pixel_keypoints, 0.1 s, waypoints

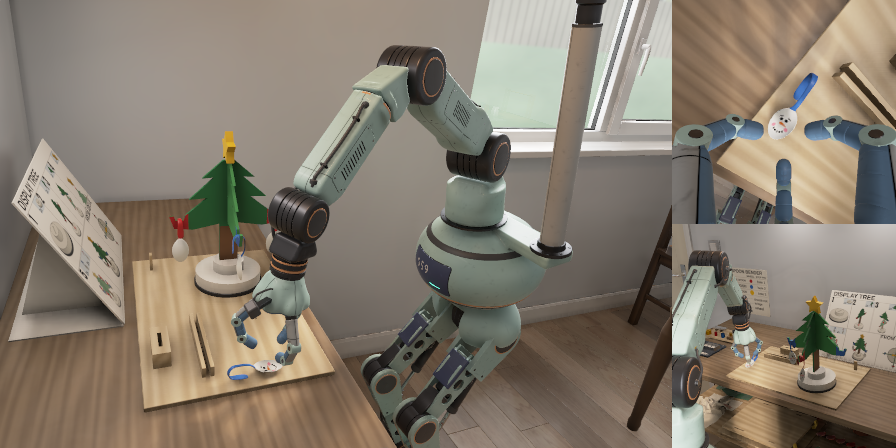R -113 218 864, -22 93 31, -55 -37 75, 49, tips 0 -33 133, 28 16 133, -28 16 133. Base. Camera 1372, 9 -92 -39

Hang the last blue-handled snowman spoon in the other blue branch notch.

R446602505442712500425677506t500501499i500500500m500500500 B500500500
